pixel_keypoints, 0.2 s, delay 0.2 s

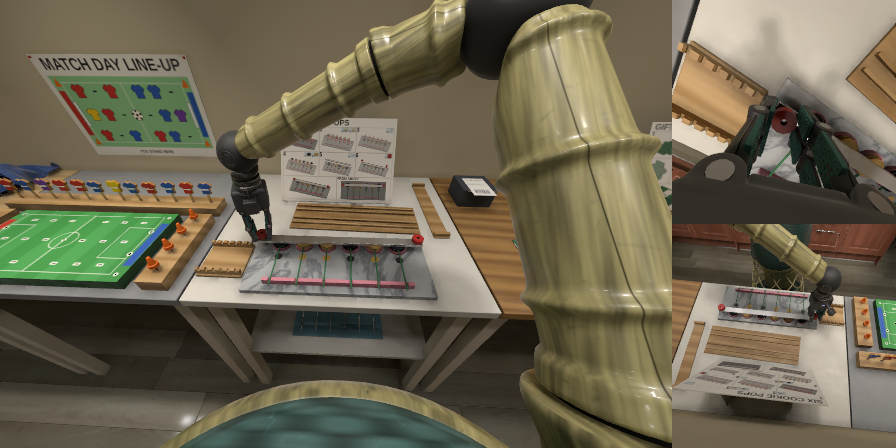R -213 18 636, -1 76 65, 96 -17 20, 28. Camera 503, 0 -76 -65

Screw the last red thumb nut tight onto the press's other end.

R415455501421504523430512480
